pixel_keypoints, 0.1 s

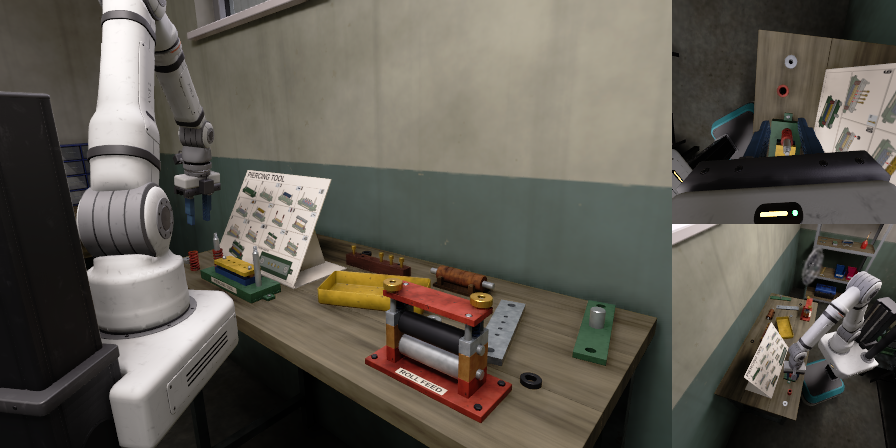R -368 -16 1117, -9 94 34, 57 -24 79, 39. Base. Camera 402, -5 -97 -25

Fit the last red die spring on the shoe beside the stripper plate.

R358432518352500510368493514 B500500500
